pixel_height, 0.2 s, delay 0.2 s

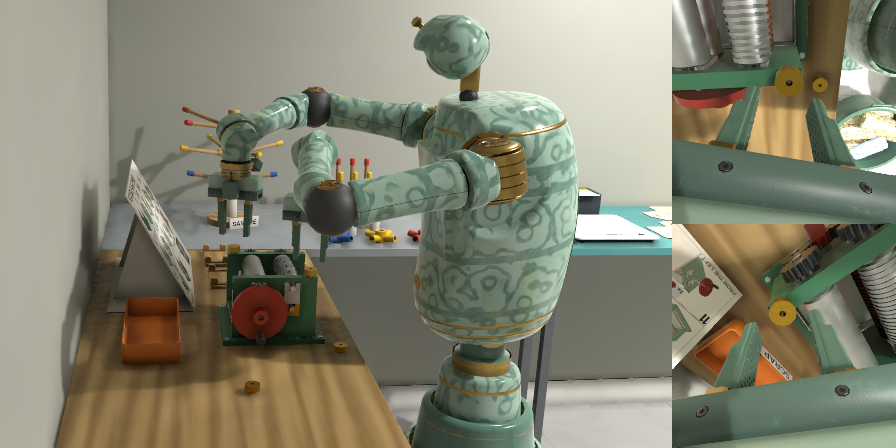R -196 514 1940, 0 100 0, 98 0 -20, 43. L -28 519 1788, -1 100 0, 99 1 -10, 43. Base. Camera 708, 1 25 97, 100 -5 0

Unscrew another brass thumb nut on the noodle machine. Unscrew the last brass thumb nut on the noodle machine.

R233228195501501501500 L311251193500512500500 B500500500
